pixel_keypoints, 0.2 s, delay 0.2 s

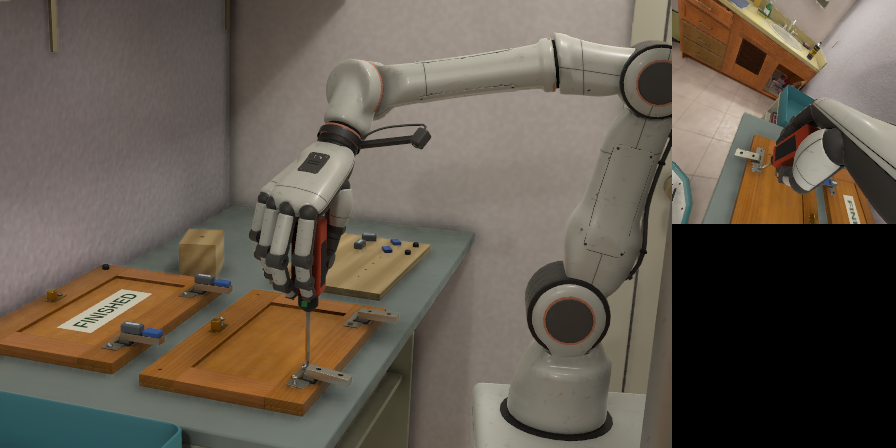R -32 81 1345, -5 97 25, -56 18 -81, 35, tips 8 39 175, 30 91 178, 7 99 179, -17 87 173, -40 90 155. Camera 1391, 3 -96 -26

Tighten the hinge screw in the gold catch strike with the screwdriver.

R481453498484572494469582503t507535489i499478492m500484495
